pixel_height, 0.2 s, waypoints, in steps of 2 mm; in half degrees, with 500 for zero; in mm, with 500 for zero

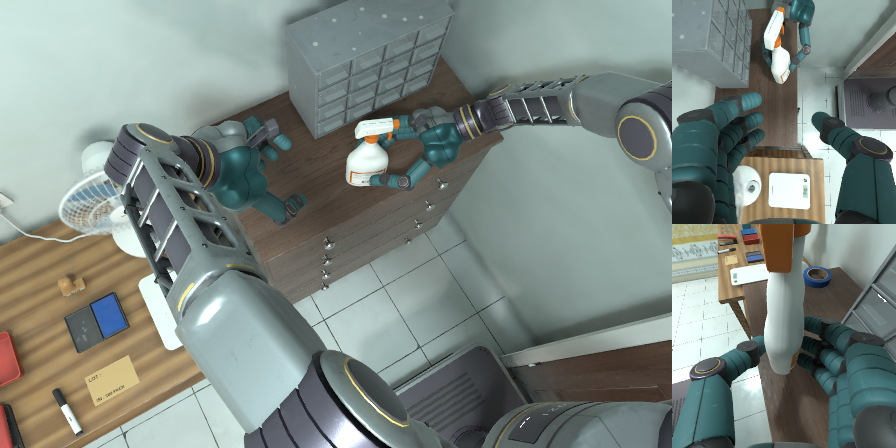R 152 1130 581, -82 54 -19, -22 0 98, 51, tips 0 -40 231, 37 41 235, 0 39 235, -37 35 234. L -71 872 423, 46 82 34, 50 8 -86, 85, tips 0 64 232, 37 -49 235, 0 -49 235, -37 -49 235. Camera 2095, 4 94 34, 100 -4 0

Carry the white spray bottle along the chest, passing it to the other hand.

R366167483501487501485t500520494i500490498m500489497r500490497 L296151613495512502487t500488500i500502500m500502500r500502500
